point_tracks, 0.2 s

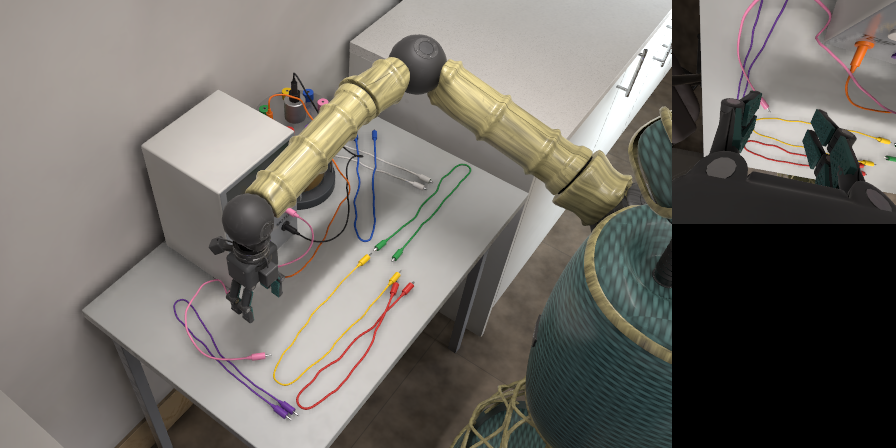R -152 141 1369, -2 65 76, 64 -58 51, 66. Base. Camera 1283, 2 -65 -76
0: (251.7, 258.6, 1.278)
1: (240.0, 310.9, 1.348)
2: (271.4, 282.7, 1.391)
base: (0.000, 0.000, 0.000)

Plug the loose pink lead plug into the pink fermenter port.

0: (244.9, 273.1, 1.273)
1: (240.3, 328.5, 1.338)
2: (258.7, 292.9, 1.391)
